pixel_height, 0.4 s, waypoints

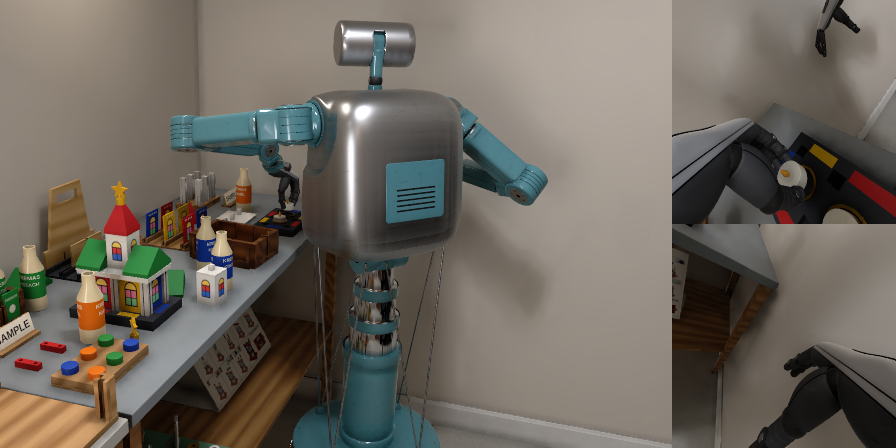R 324 664 2118, 4 100 -8, -49 9 87, 96, tips 15 -12 123, 21 106 124, 4 106 125. L -128 601 2034, 2 100 -3, -51 -1 -86, 31, tips 15 -22 124, 21 -68 126, 4 -68 125. Base. Camera 664, 1 31 95, 100 -4 0

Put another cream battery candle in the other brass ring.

R424218000 L287205053500500500485t501489498i500508498m500503499 B500500500
